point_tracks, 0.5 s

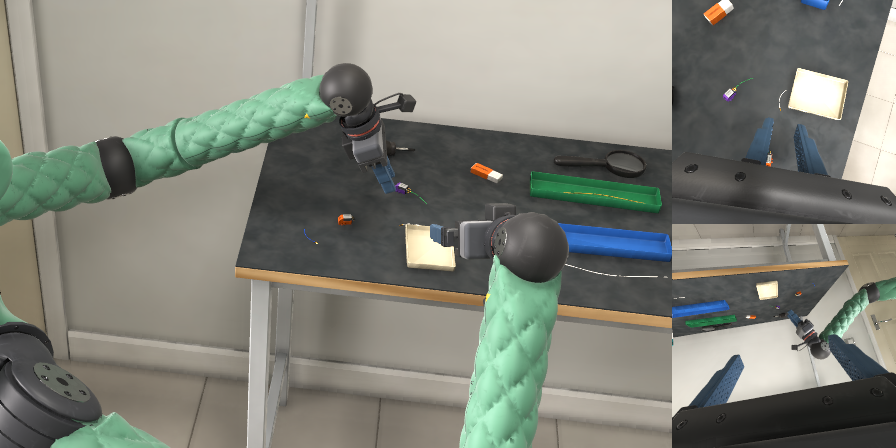R 198 10 1564, -19 -10 98, -98 3 -19, 110. L 92 -80 1989, 36 69 63, 1 67 -74, 28. Camera 2112, 7 -79 -61
0: (505.8, 239.4, 1.447)
1: (520.9, 228.5, 1.576)
2: (431.7, 231.4, 1.552)
10: (363.5, 128.2, 1.914)
11: (387.6, 187.0, 1.972)
12: (386.3, 169.5, 2.007)

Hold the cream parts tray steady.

0: (506.1, 239.8, 1.447)
1: (521.0, 228.7, 1.577)
2: (431.9, 231.7, 1.552)
10: (413.3, 152.4, 1.952)
11: (430.4, 213.0, 2.005)
12: (429.8, 196.5, 2.042)
